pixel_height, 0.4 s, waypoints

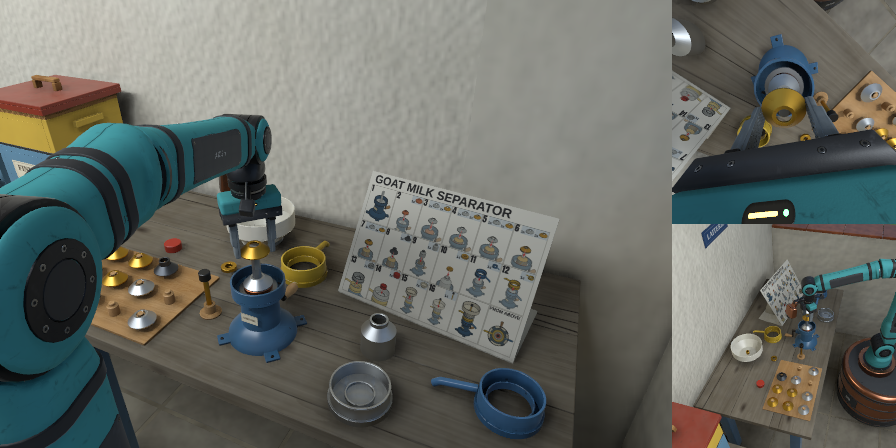R -162 516 799, 0 100 -1, -93 0 -36, 57. Camera 724, 0 50 87, 100 0 0

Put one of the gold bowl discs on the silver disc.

R255260177501500500490
